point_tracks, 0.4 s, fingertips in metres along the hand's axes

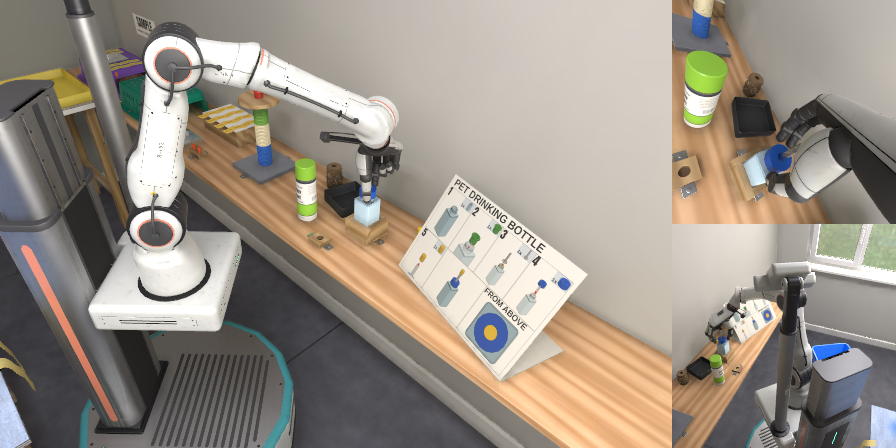R 88 -97 1261, 1 80 60, 17 -60 78, 56, tips 21 28 176, 33 105 178, 8 106 178, -14 57 94, -30 55 84. Base. Camera 838, 0 -80 -60
0: (369.1, 147.0, 1.189)
1: (366.0, 194.7, 1.232)
2: (369.3, 179.5, 1.291)
3 thumb: (0.021, 0.028, 0.176)
4 index: (0.033, 0.105, 0.178)
5 middle: (0.008, 0.106, 0.178)
6 ring: (-0.014, 0.057, 0.094)
7 little: (-0.030, 0.055, 0.084)
base: (0.000, 0.000, 0.000)

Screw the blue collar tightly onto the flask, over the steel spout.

0: (369.9, 147.3, 1.189)
1: (375.6, 193.0, 1.239)
2: (360.1, 181.7, 1.284)
3 thumb: (0.021, 0.032, 0.176)
4 index: (0.033, 0.101, 0.178)
5 middle: (0.009, 0.102, 0.178)
6 ring: (-0.014, 0.057, 0.093)
